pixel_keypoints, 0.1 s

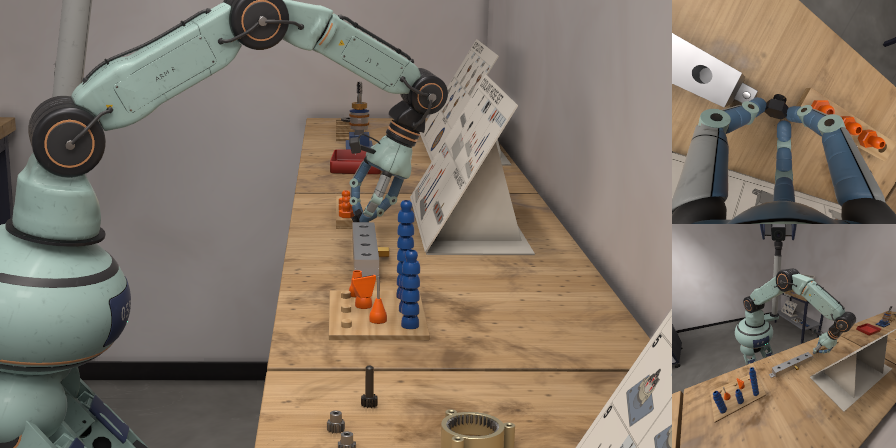R 55 -23 2109, -42 88 22, -3 -26 96, 21, tips 0 -32 149, 10 5 147, -10 6 147. Base. Camera 1410, 0 -97 -25

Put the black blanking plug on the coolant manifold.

R555379497528467500527462494t500504499i497494498m500500500 B500500500
